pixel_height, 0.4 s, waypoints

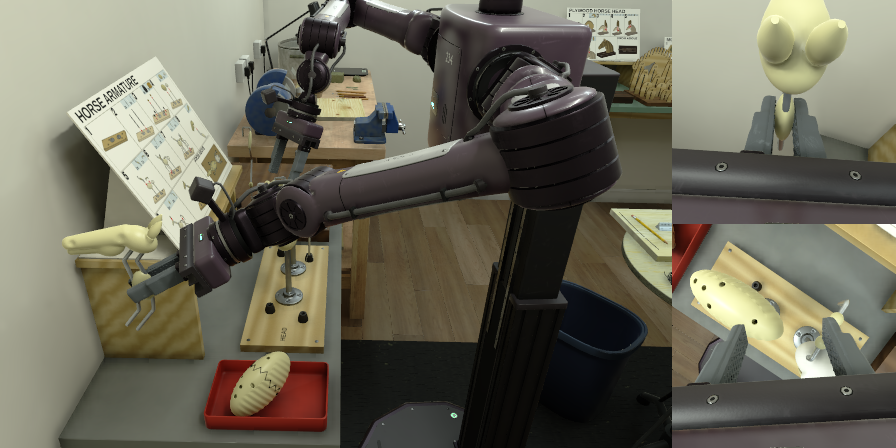R -104 439 1005, -31 92 -25, -61 1 79, 65. L -254 412 555, -88 42 -23, -25 0 97, 14. Base. Camera 705, 1 49 87, 100 -2 0

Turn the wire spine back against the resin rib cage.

R282163279501534499495 L139286294500500500486 B500500500
